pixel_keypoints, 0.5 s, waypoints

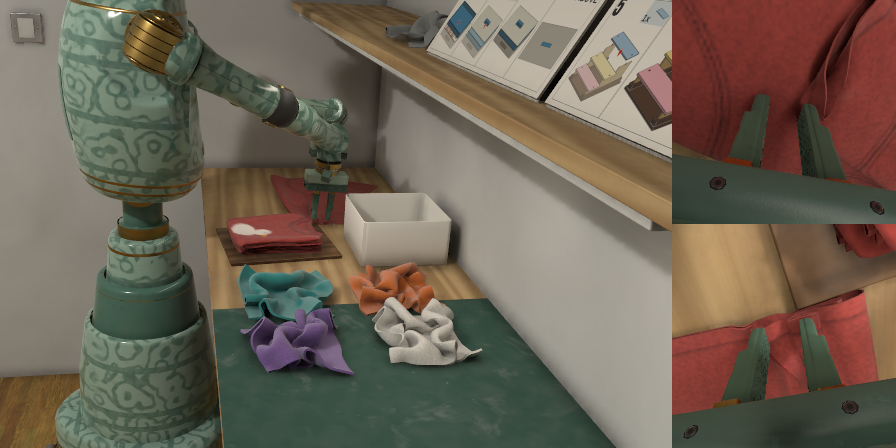R -40 -25 1991, -14 94 33, -97 -5 -24, 26. L -37 -141 2294, -15 93 33, -97 -7 -24, 25. Base. Camera 693, 5 -94 -35

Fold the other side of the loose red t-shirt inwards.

R513329477520395478500395478 L510297478498355479515355480 B500500500
